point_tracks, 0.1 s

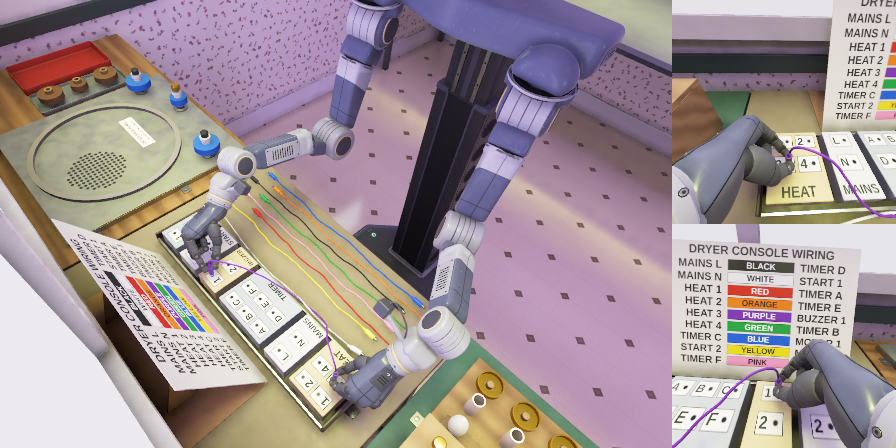R -284 92 981, 13 95 29, -86 26 -45, 0, tips 15 35 126, 16 56 126, 6 45 63, -10 43 56, -22 42 51. L 4 295 852, -52 21 82, 52 -68 51, 0, tips 14 -37 124, 16 -58 126, 6 -45 63, -10 -43 56, -22 -42 51. Base. Camera 920, 7 -62 -78
0: (195.6, 212.7, 0.946)
1: (212.2, 262.8, 0.985)
2: (203.2, 265.5, 0.976)
3: (0.015, 0.035, 0.126)
4: (0.016, 0.056, 0.126)
5: (0.006, 0.045, 0.063)
6: (-0.010, 0.043, 0.056)
7: (-0.022, 0.042, 0.051)
10: (374.0, 380.1, 0.753)
11: (339.7, 370.8, 0.857)
12: (334.3, 379.7, 0.847)
13: (0.014, -0.037, 0.124)
14: (0.016, -0.058, 0.126)
15: (0.006, -0.045, 0.063)
16: (-0.010, -0.043, 0.056)
17: (-0.022, -0.042, 0.051)
base: (0.000, 0.000, 0.000)

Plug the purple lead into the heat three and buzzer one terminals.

0: (196.0, 213.6, 0.949)
1: (212.5, 263.5, 0.989)
2: (203.6, 266.2, 0.980)
3: (0.017, 0.049, 0.121)
4: (0.018, 0.043, 0.122)
6: (-0.010, 0.043, 0.057)
10: (373.6, 380.7, 0.756)
11: (339.4, 371.4, 0.860)
12: (334.0, 380.2, 0.850)
13: (0.016, -0.047, 0.121)
14: (0.017, -0.048, 0.123)
